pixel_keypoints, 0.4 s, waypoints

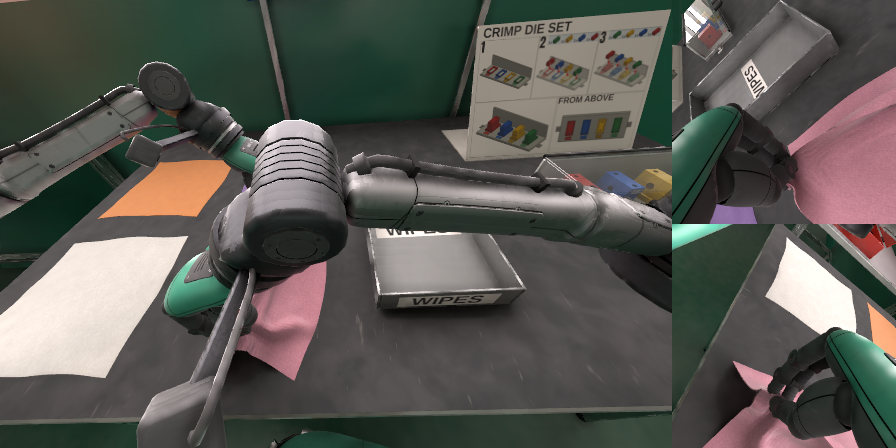R -118 123 266, 4 69 72, -99 -6 12, 0, tips 15 42 123, 23 54 125, 6 53 124, -10 43 56, -22 42 51. L -95 -16 401, 6 70 72, -99 -3 11, 0, tips 21 -54 119, 16 -62 126, 5 -41 119, -10 -43 56, -22 -42 51. Base. Head 12 28. Camera 339, -7 -70 -72

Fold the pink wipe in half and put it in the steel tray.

R322518314402630378385628378t502517493i498493497m499493497r499500500l501499500 L419348405436457426448458426t499479487i503525490m499503498r500500500l500500500
